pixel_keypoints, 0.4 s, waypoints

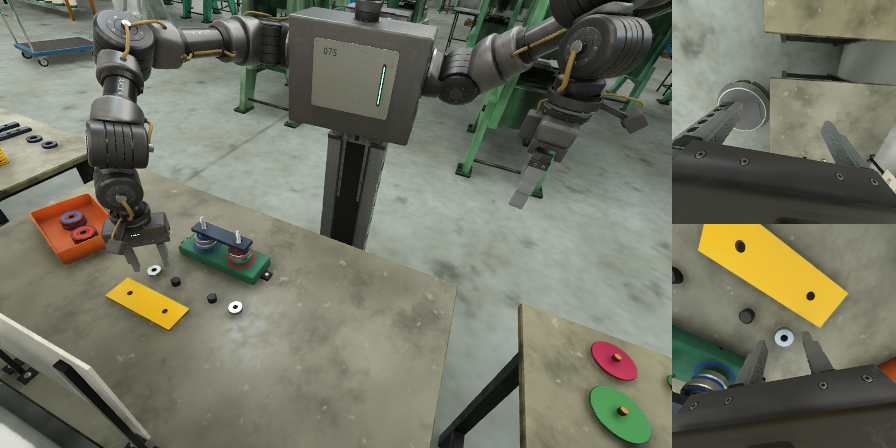R -413 87 720, -9 75 65, -93 17 -32, 48. L 321 -68 548, -10 75 65, -54 51 -67, 110. Base. Camera 612, 10 -75 -65

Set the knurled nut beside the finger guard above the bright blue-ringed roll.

R303510523335563520301572521 L725338500 B500500500
